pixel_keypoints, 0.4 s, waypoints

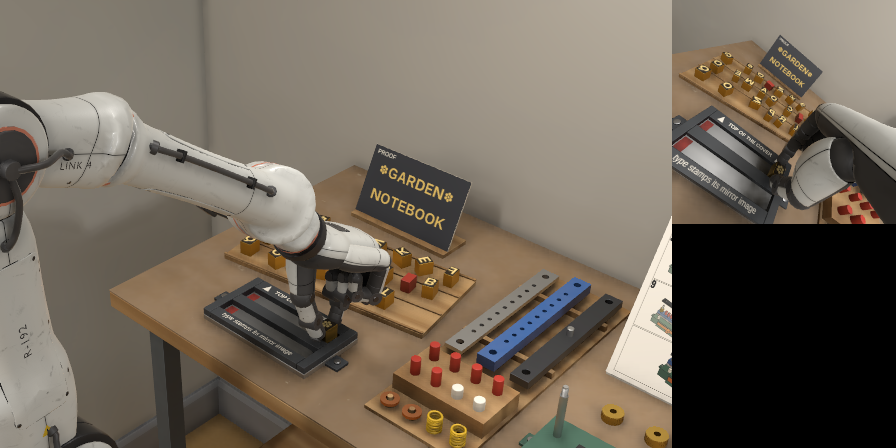R -12 129 1387, -1 84 54, 61 -42 67, 8, tips 21 46 176, 22 86 178, 9 64 89, -14 60 80, -31 59 72. Base. Camera 870, 3 -86 -52

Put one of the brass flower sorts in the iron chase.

R493535499485654498499637501t500497500i499503501m500500500r499500500l501500500 B500500500
